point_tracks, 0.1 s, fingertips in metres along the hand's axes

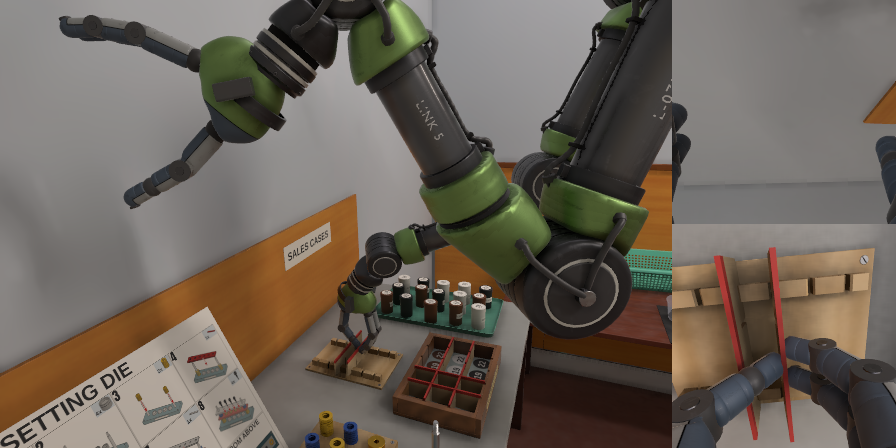R 57 277 1020, 9 96 26, 89 4 -46, 0, tips 0 -8 144, 12 7 146, -12 7 146. L -199 -97 397, -98 19 3, 19 94 27, 126, tips 0 75 145, 12 -74 147, -12 -74 147. Base. Camera 604, -6 -96 -28
0: (355.4, 295.4, 0.989)
1: (355.6, 342.5, 1.024)
2: (363.5, 343.9, 1.015)
3 thumb: (0.000, -0.008, 0.144)
4 index: (0.012, 0.007, 0.146)
5 middle: (-0.012, 0.007, 0.146)
10: (244.2, 88.6, 0.394)
11: (138.9, 193.0, 0.417)
12: (85.9, 28.3, 0.377)
13 thumb: (0.000, 0.075, 0.145)
14 index: (0.012, -0.074, 0.147)
15 middle: (-0.012, -0.074, 0.147)
base: (0.000, 0.000, 0.000)

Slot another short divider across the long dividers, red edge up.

0: (355.9, 280.6, 0.978)
1: (356.2, 328.7, 1.013)
2: (364.1, 330.1, 1.003)
3 thumb: (0.000, 0.006, 0.138)
4 index: (0.012, -0.004, 0.141)
5 middle: (-0.012, -0.004, 0.141)
10: (244.9, 88.1, 0.393)
11: (139.5, 192.6, 0.417)
12: (86.5, 27.6, 0.376)
